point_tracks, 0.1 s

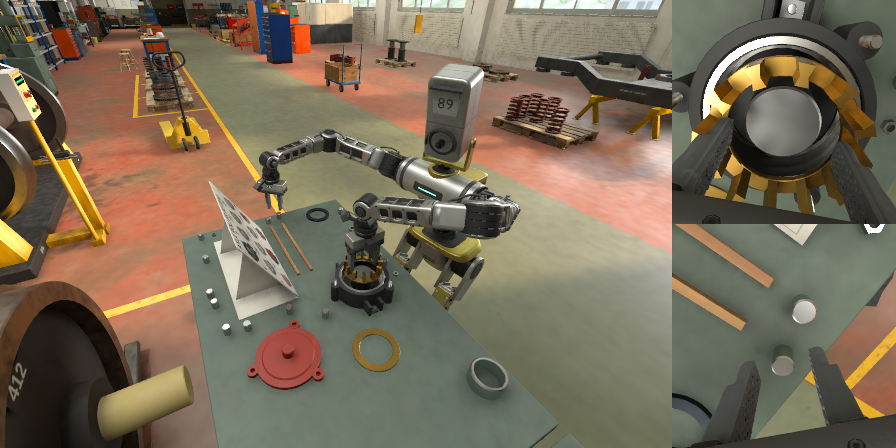R -260 -75 1321, -1 82 58, -96 -16 21, 40. L 86 123 975, 0 82 57, 89 -27 38, 77. Base. Camera 774, 0 -82 -58
0: (270.7, 180.2, 1.251)
1: (280.4, 206.5, 1.314)
2: (267.5, 204.5, 1.327)
10: (364.2, 231.3, 0.906)
11: (375.2, 257.1, 0.993)
12: (348.9, 266.9, 0.956)
base: (0.000, 0.000, 0.000)

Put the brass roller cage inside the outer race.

0: (270.8, 180.2, 1.251)
1: (280.4, 206.5, 1.314)
2: (267.5, 204.4, 1.327)
10: (364.1, 233.2, 0.910)
11: (375.5, 258.6, 0.998)
12: (348.4, 268.8, 0.959)
